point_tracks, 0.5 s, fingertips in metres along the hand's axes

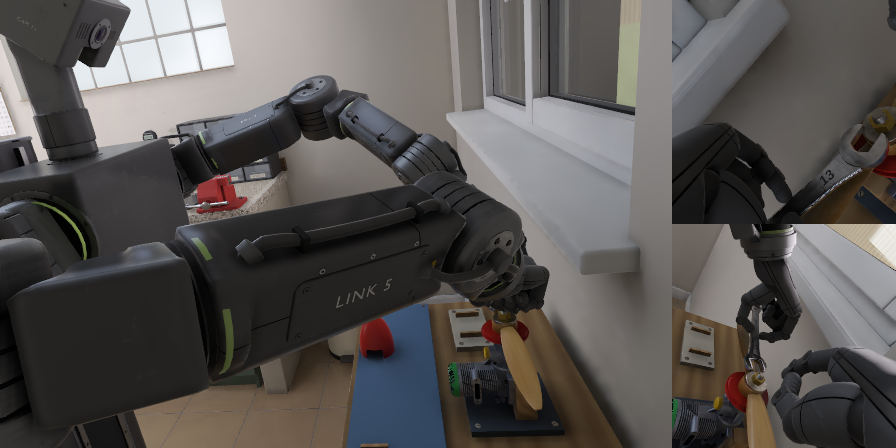R 168 104 484, 18 85 50, 62 -49 61, 0, tips 27 65 79, 24 92 102, 4 34 54, -8 32 49, -18 31 46. L 235 86 648, 15 94 32, -93 2 36, 4, tips 15 -25 91, 16 -47 92, 5 -37 54, -9 -35 49, -18 -34 44. Base. Camera 448, -15 -94 -31
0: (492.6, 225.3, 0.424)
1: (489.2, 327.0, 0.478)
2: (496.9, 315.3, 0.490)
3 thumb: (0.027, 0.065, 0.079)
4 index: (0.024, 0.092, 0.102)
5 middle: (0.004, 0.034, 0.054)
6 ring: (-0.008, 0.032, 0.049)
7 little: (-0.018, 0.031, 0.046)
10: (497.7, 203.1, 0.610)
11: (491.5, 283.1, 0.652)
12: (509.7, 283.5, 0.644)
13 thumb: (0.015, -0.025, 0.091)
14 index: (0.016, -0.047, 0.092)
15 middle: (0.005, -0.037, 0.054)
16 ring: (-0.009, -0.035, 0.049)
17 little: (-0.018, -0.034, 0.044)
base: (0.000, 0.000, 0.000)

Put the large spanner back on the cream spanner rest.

0: (452.4, 206.5, 0.435)
1: (452.7, 315.1, 0.477)
2: (468.3, 308.4, 0.484)
3 thumb: (0.027, 0.066, 0.079)
5 middle: (0.004, 0.033, 0.054)
7 little: (-0.018, 0.031, 0.045)
10: (453.6, 201.1, 0.661)
11: (452.1, 275.8, 0.702)
12: (465.6, 275.6, 0.696)
13 thumb: (0.015, -0.028, 0.089)
14 index: (0.017, -0.042, 0.090)
